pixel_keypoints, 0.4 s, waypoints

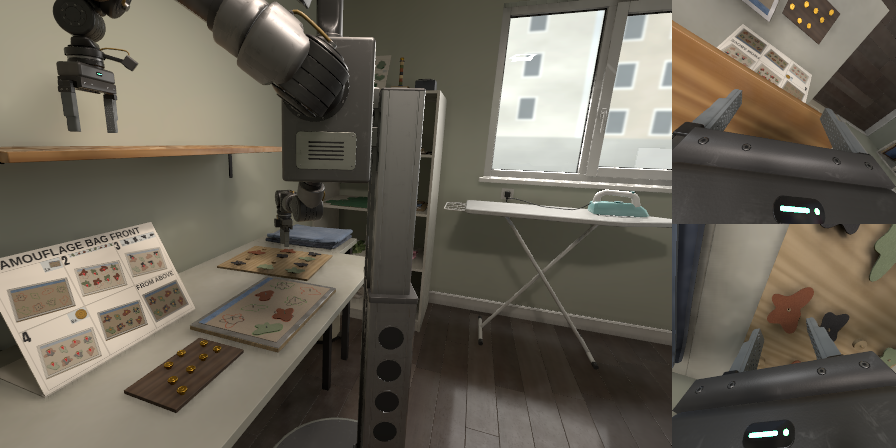R -238 85 1634, -3 97 23, 39 22 -89, 60. L -522 -210 763, -2 97 23, -2 23 -97, 110. Base. Camera 524, 2 -97 -23

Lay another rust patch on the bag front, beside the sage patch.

R448497504446531504450538504 L252265500
